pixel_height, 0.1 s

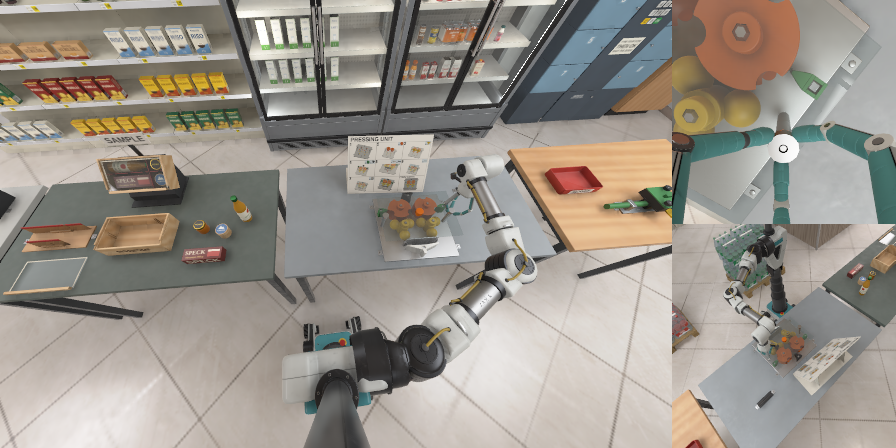R 542 900 571, 0 100 0, 98 0 18, 23, tips 0 -17 198, 14 7 198, -20 8 199. Base. Camera 1013, 0 88 48, 100 1 0

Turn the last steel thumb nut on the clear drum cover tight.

R451209114500500500502t500498500i501501500m500501500 B500500500
